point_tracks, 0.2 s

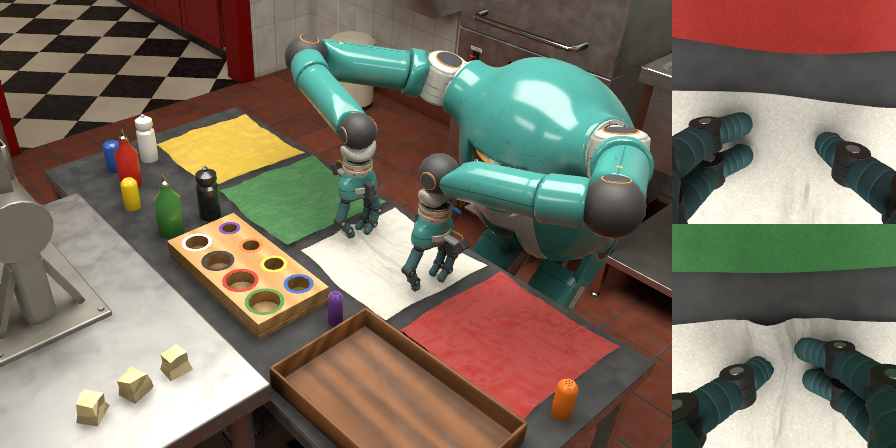R 44 11 1527, 0 82 58, 78 -36 51, 16, tips 0 -15 146, 12 15 147, -12 20 147. L 176 104 1388, -2 82 57, -78 34 -51, 40, tips 0 29 146, 12 -28 147, -12 -28 147. Base. Camera 902, 0 -82 -57
0: (356.4, 180.3, 1.457)
1: (349.3, 231.5, 1.517)
2: (362.1, 225.3, 1.536)
3: (0.000, -0.015, 0.146)
4: (0.012, 0.015, 0.147)
5: (-0.012, 0.020, 0.147)
10: (432.0, 226.2, 1.319)
11: (414.8, 282.9, 1.372)
12: (437.1, 271.0, 1.403)
13: (0.000, 0.029, 0.146)
14: (0.012, -0.028, 0.147)
15: (-0.012, -0.028, 0.147)
base: (0.000, 0.000, 0.000)

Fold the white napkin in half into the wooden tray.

0: (356.3, 181.1, 1.458)
1: (350.3, 231.6, 1.520)
2: (360.5, 226.7, 1.534)
3: (0.000, -0.010, 0.146)
4: (0.012, 0.010, 0.147)
5: (-0.012, 0.019, 0.146)
10: (431.8, 226.3, 1.318)
11: (414.7, 283.0, 1.372)
12: (437.0, 271.1, 1.403)
14: (0.012, -0.029, 0.147)
15: (-0.012, -0.027, 0.147)
